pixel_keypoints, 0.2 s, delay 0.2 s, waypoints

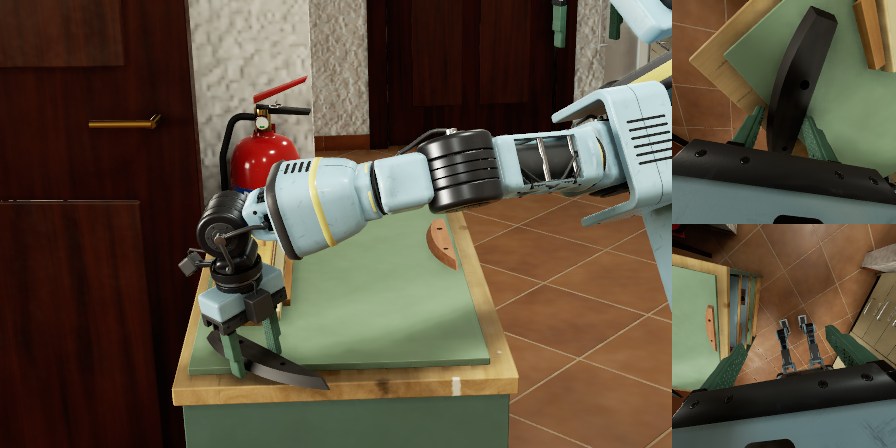R 449 -335 2001, 3 94 35, 90 -18 40, 110. L -111 184 1551, 15 88 45, 73 -41 55, 54. Base. Camera 737, -3 -94 -35

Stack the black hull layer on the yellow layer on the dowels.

R752129500 L401590497441676499400717500 B500500500
